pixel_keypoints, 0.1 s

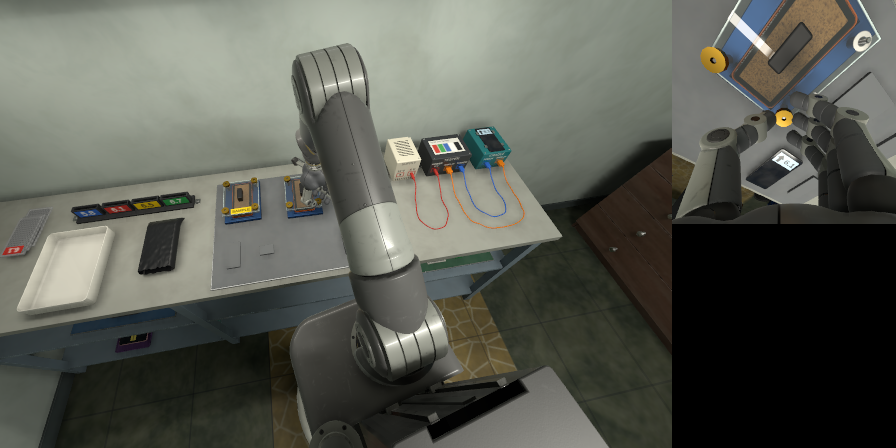R -67 -94 1038, 0 54 84, 65 -64 41, 21, tips 0 -23 176, 30 16 177, 0 21 179, -30 15 177. Camera 895, 0 -54 -84

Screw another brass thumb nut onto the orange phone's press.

R479428500478463506484459495t500509498i500498500m500493498r500499500
